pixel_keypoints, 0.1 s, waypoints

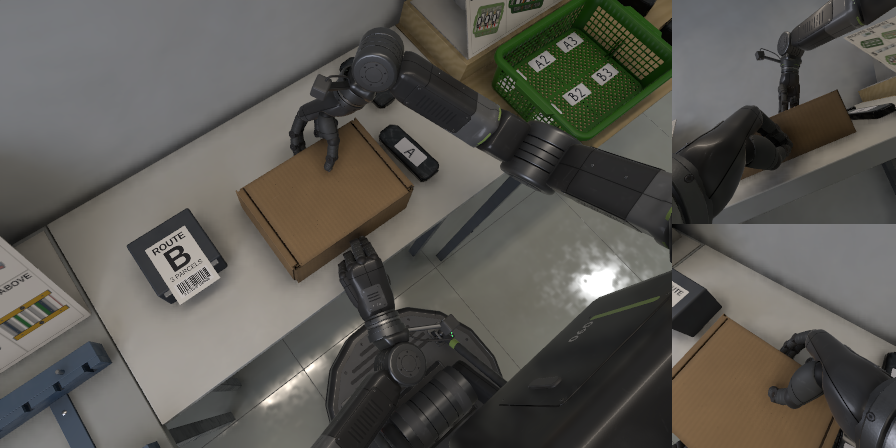R -37 -121 817, -6 82 57, -73 -43 53, 56, tips 16 15 124, 24 86 125, 7 86 125, -10 40 63, -21 39 57. L 48 39 826, -19 -57 80, 32 73 60, 0, tips 14 -46 122, 19 -52 126, 5 -46 123, -10 -43 56, -22 -43 50. Base. Camera 812, 5 -34 -94

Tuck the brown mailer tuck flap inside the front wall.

R482307502492412506468395496t499503500i500493500m500495500r500500500l500501499 L537586505522529507518515503t500501498i505504499m499497501r500499498l500499498 B500500500
